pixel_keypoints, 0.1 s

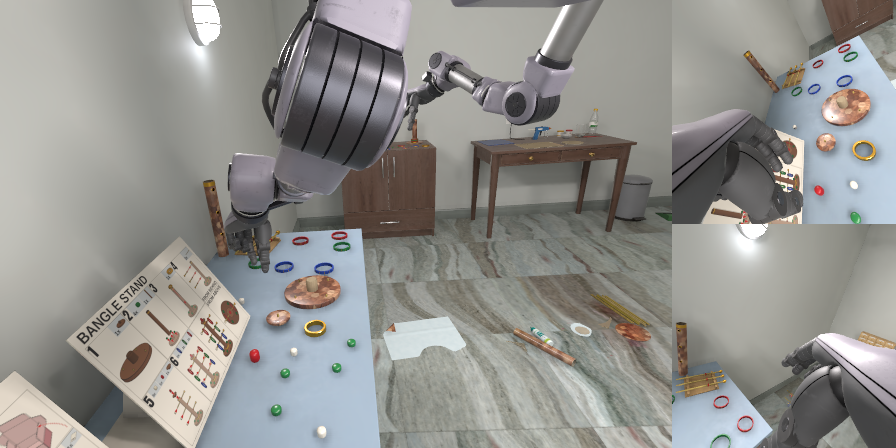R 210 -340 1226, -41 84 35, -45 -52 72, 96, tips 15 -12 123, 26 105 124, 5 106 125, -16 106 122, -40 102 103. L -151 75 751, 8 93 36, 44 29 -85, 31, tips 15 -23 124, 23 -70 126, 5 -70 125, -11 -40 66, -27 -37 60. Base. Camera 1380, -7 -93 -36

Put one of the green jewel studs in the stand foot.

R580293500573354500552337500t500500500i500500500m500500500r500500500 L415470500429562496421546503t500500500i500500500m500501500r500500500l500500500 B498481519
